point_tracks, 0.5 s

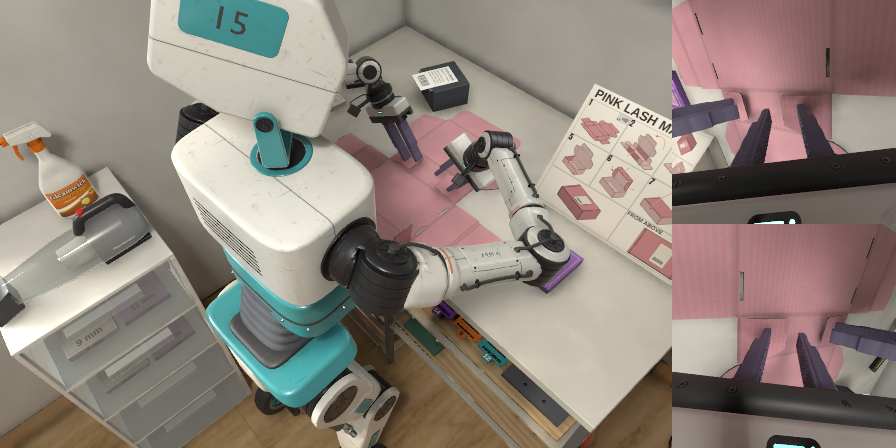R 283 -116 1394, -21 19 96, -60 -80 3, 39. L 203 -184 1456, 48 77 42, -51 -15 85, 40. Base. Camera 1081, -9 -61 -78
0: (465.7, 164.3, 1.279)
1: (452.1, 187.3, 1.394)
2: (438.0, 169.0, 1.395)
10: (391.0, 116.6, 1.406)
11: (403.6, 154.3, 1.481)
12: (417.5, 155.1, 1.431)
base: (0.000, 0.000, 0.000)

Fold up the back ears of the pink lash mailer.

0: (469.2, 147.2, 1.226)
1: (463.7, 180.2, 1.330)
2: (446.6, 163.4, 1.345)
10: (388.0, 96.2, 1.358)
11: (393.1, 132.8, 1.453)
12: (408.6, 137.8, 1.409)
